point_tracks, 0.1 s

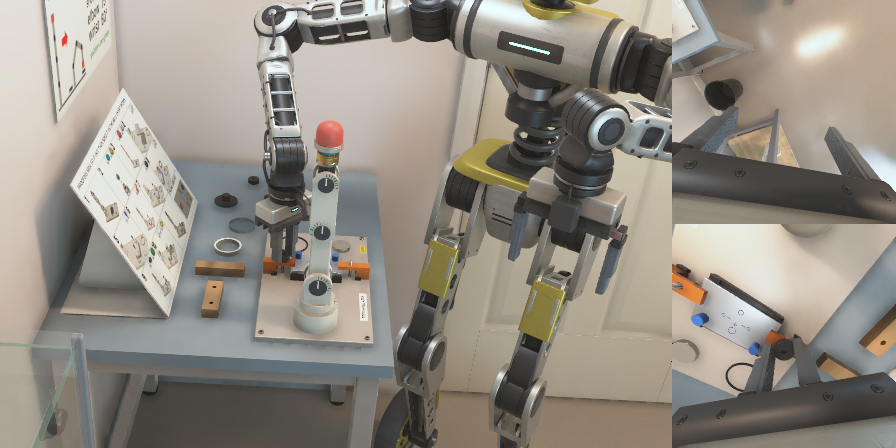R -101 55 1605, -7 86 51, -69 33 -64, 25. L 291 55 1089, -8 86 51, 83 34 -44, 110. Base. Camera 936, 8 -86 -51
0: (285.0, 197.3, 1.544)
1: (290.9, 247.7, 1.619)
2: (274.0, 255.7, 1.591)
10: (577.6, 184.8, 1.027)
11: (605.4, 283.7, 1.060)
12: (511.0, 248.0, 1.117)
base: (0.000, 0.000, 0.000)

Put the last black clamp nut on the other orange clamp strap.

0: (284.7, 197.0, 1.543)
1: (288.5, 248.6, 1.614)
2: (275.3, 253.6, 1.596)
10: (577.5, 184.4, 1.027)
11: (605.2, 283.3, 1.060)
12: (510.8, 247.6, 1.117)
